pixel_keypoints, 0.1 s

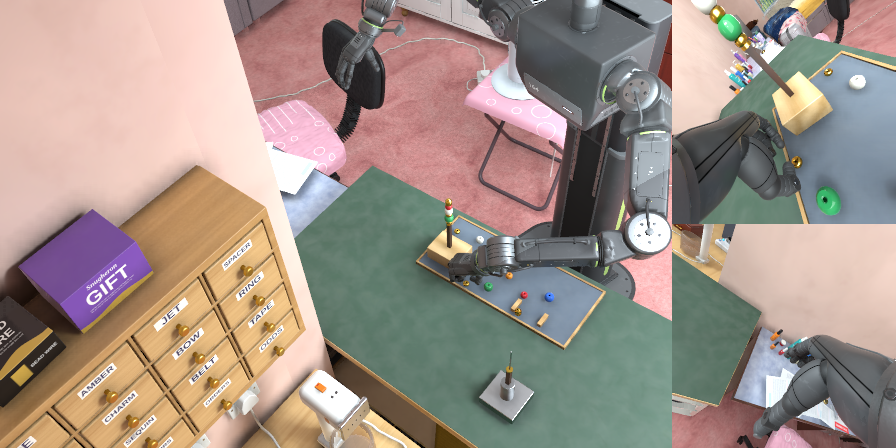R 66 -383 1791, 14 64 76, -83 49 -26, 81, tips 13 -10 103, 18 89 104, 3 90 105, -11 90 102, -24 88 86. L 317 133 1681, 14 64 76, 81 37 -46, 12, tips 14 -22 90, 15 -56 92, 5 -37 63, -9 -34 56, -18 -33 50. Base. Camera 1433, -14 -64 -76

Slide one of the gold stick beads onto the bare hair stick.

R519222500 L628542507634592505621581508t500500499i499500499m500500500r500500500l500500500 B500500500
